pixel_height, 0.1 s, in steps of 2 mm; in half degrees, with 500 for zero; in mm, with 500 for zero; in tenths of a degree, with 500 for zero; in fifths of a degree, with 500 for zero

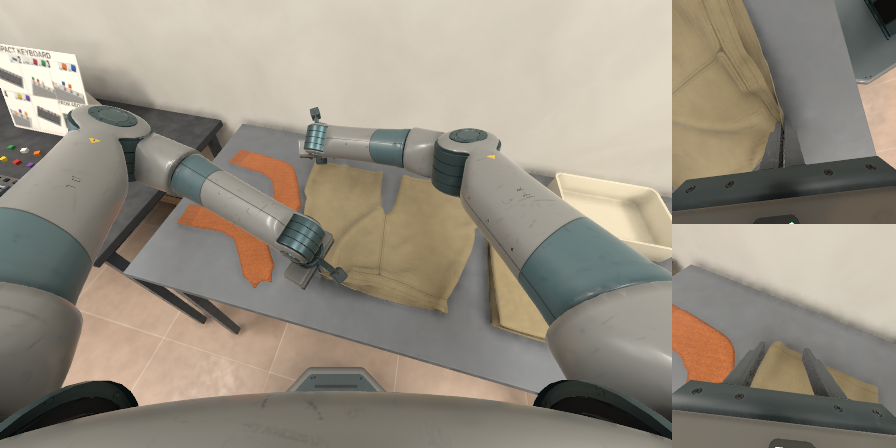R -45 605 718, -2 74 67, 100 0 3, 70. L -49 650 301, 5 98 20, -51 20 -84, 4. Base. Head 0 54. Camera 1475, 0 82 58, 100 0 0

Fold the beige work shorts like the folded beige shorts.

R321154434500502500500 L317271412500500500502 B500500500 E500499
